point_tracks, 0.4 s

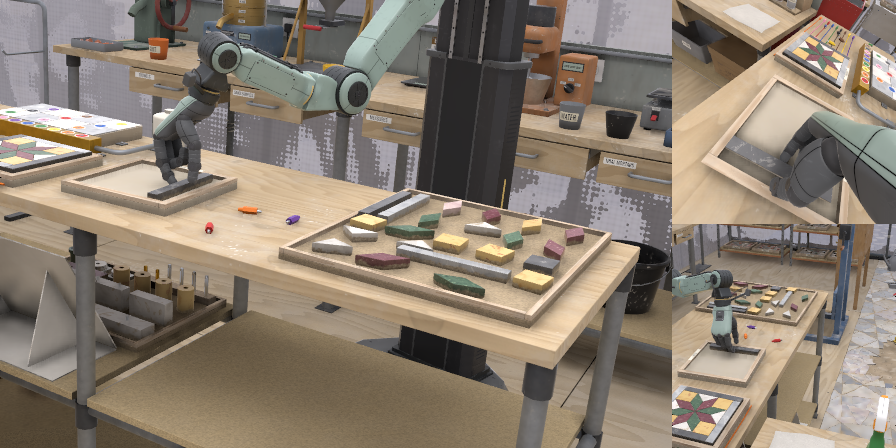R -313 -96 1813, 15 99 0, -87 13 48, 15, tips 19 33 149, 21 81 150, 8 52 90, -14 49 79. Base. Camera 535, 8 -95 -31
0: (172.5, 117.8, 1.813)
1: (188.2, 174.7, 1.805)
2: (174.9, 177.4, 1.822)
3: (0.019, 0.033, 0.149)
4: (0.021, 0.081, 0.150)
5: (0.008, 0.052, 0.090)
6: (-0.014, 0.049, 0.079)
base: (0.000, 0.000, 0.000)

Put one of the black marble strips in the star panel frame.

0: (179.6, 119.1, 1.807)
1: (195.2, 176.2, 1.799)
2: (182.1, 178.8, 1.815)
4: (0.021, 0.079, 0.150)
5: (0.008, 0.053, 0.090)
6: (-0.014, 0.048, 0.079)
